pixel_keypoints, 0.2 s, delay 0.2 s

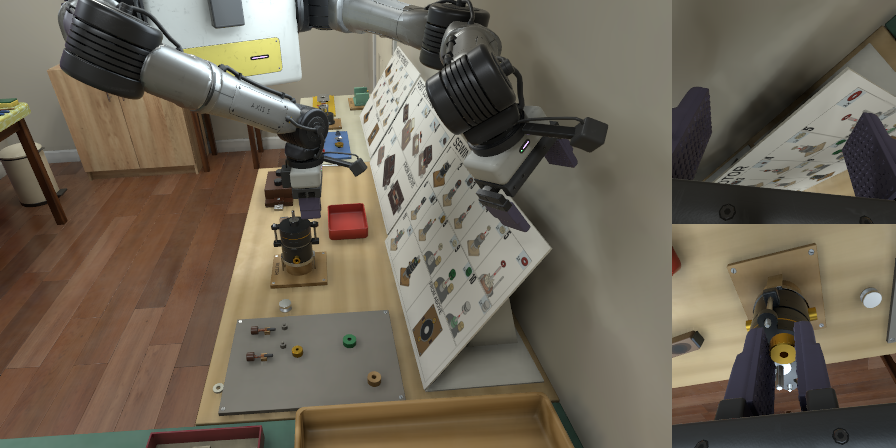R -50 -30 906, 7 85 53, -1 53 -85, 18. L 256 -45 582, 64 57 51, -62 78 -10, 94. Base. Camera 1415, -5 -85 -53

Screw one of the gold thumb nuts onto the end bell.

R471388512476467504476475520 L655350500 B500500500
